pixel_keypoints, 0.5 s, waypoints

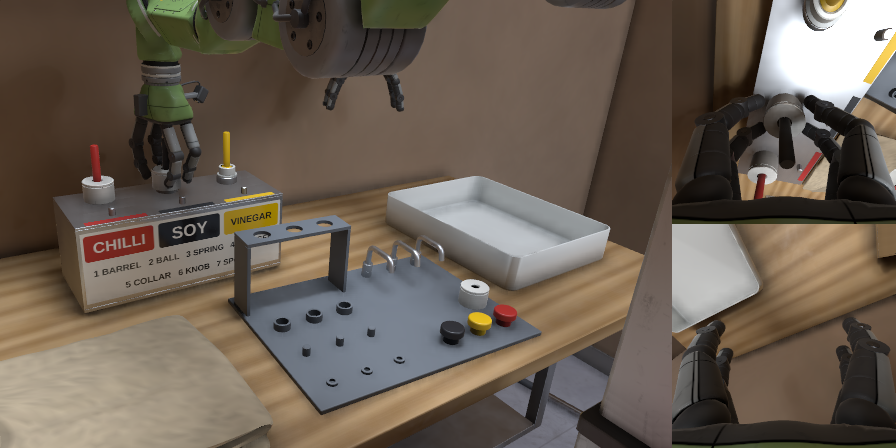R 57 -252 1232, -7 92 39, -97 2 -22, 126, tips 18 -74 147, 18 74 147, -18 74 147, -18 -74 147. L -283 -85 991, -6 92 39, 79 28 -54, 42, tips 19 29 147, 18 -29 147, -18 -29 146, -18 30 147. Base. Camera 501, 6 -92 -39

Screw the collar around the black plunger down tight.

R531229500 L327315500351420532310425469t500500500i500500500m500500500r500500500 B500500500
